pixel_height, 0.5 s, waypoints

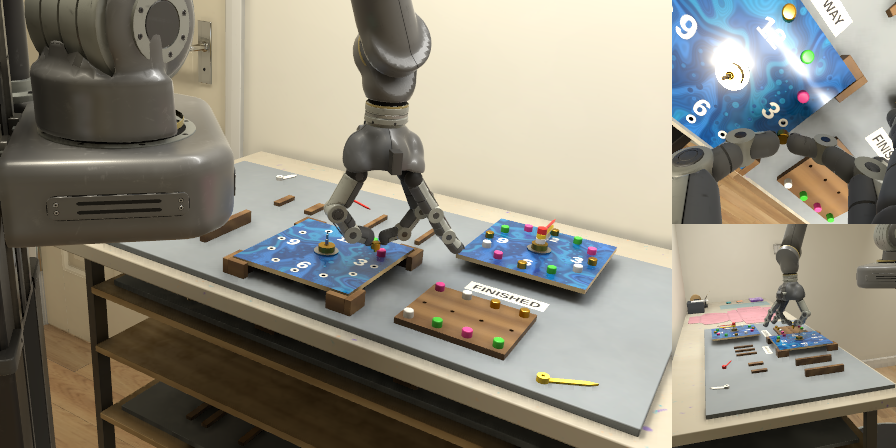R 83 409 984, 1 100 -1, 98 0 22, 6, tips 0 -17 158, 30 111 167, 0 13 161, -30 111 168. Base. Camera 487, 2 36 93, 100 -6 0

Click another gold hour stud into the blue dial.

R375248066500500500494t500503498i500499500m500496498r500506495 B500500500
